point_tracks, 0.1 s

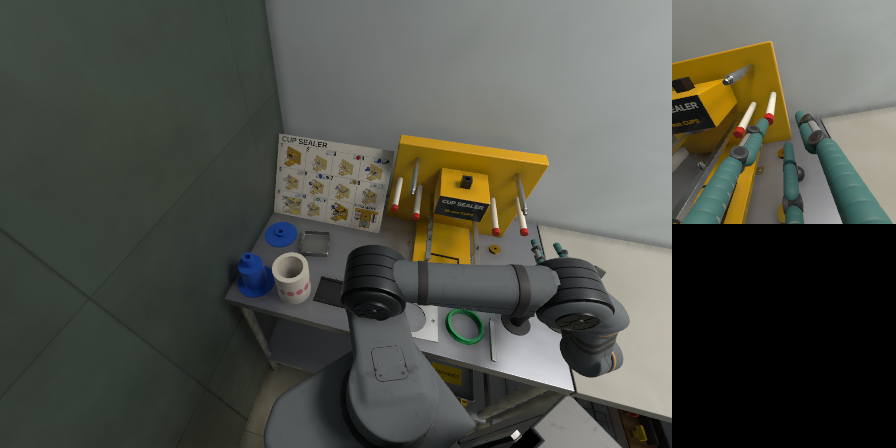R 560 71 803, 24 -59 77, 85 -25 -46, 48. Base. Head -31 48. Camera 858, 0 -66 -75
0: (557.9, 282.8, 0.711)
1: (528.3, 252.1, 0.818)
2: (557.8, 246.7, 0.787)
base: (0.000, 0.000, 0.000)
head: (-0.536, 0.846)

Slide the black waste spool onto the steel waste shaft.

0: (577.4, 283.8, 0.677)
1: (539.1, 258.2, 0.795)
2: (570.9, 250.3, 0.767)
